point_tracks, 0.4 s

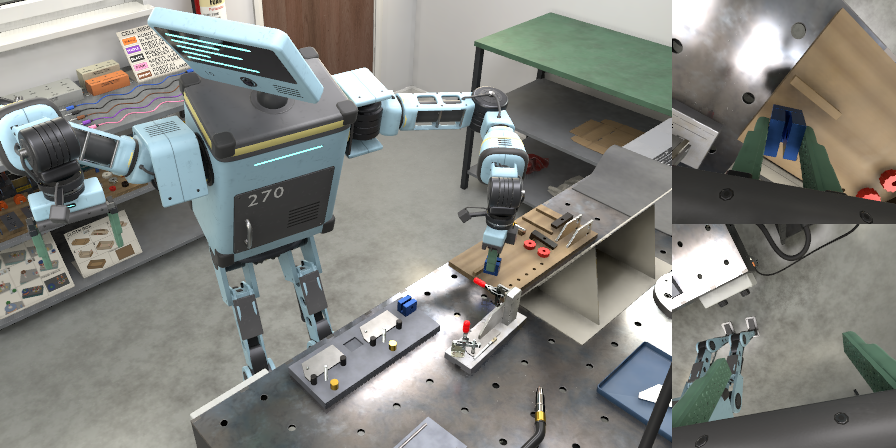R -438 44 1132, 2 80 59, -88 30 -37, 110. L 391 95 1627, 2 81 59, 42 -54 73, 30. Base. Camera 1125, -2 -80 -59
0: (63.9, 190.9, 1.060)
1: (120.0, 237.2, 1.156)
2: (43.2, 260.6, 1.107)
10: (498.2, 222.1, 1.556)
11: (494.4, 255.3, 1.645)
12: (489.5, 266.9, 1.609)
base: (0.000, 0.000, 0.000)

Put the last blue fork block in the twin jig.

0: (63.8, 191.1, 1.060)
1: (119.9, 237.3, 1.156)
2: (43.1, 260.7, 1.107)
10: (484.4, 208.2, 1.494)
11: (477.6, 246.4, 1.573)
12: (476.7, 251.5, 1.558)
